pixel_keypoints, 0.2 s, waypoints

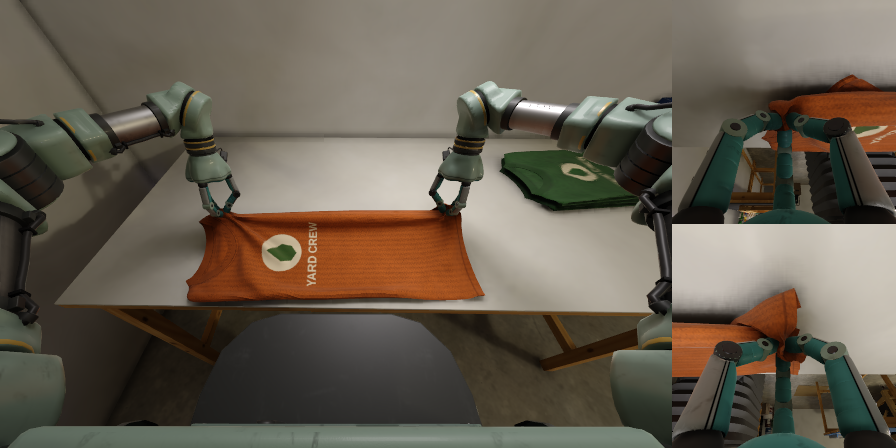R 292 -36 593, 0 85 53, 86 27 -43, 4, tips 0 -12 144, 8 3 142, -8 3 143. L -297 -33 589, 0 85 53, 87 -26 42, 3, tips 0 11 144, 8 -5 143, -8 -4 143. Base. Head 0 48. Camera 1298, 0 -67 -75

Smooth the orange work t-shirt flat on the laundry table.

R620408534601471535614476530t500517490i479489485m521490485 L375411532394474533382478529t500482489i479512485m520511485 B500500500 E500500
